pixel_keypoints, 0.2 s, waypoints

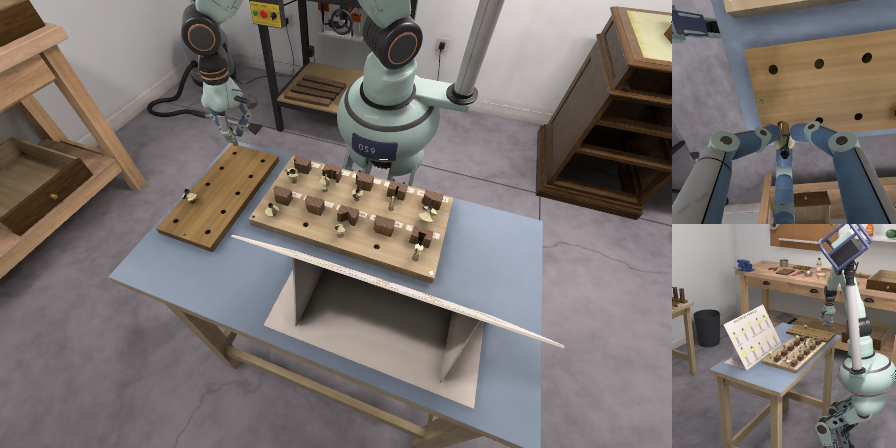R -267 -235 857, 1 61 79, -85 42 -32, 14, tips 0 -14 146, 13 8 146, -13 8 146. Base. Camera 612, -1 -61 -79

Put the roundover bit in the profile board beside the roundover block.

R395303461411367463404371468t500510495i487494493m512492493 B500500500
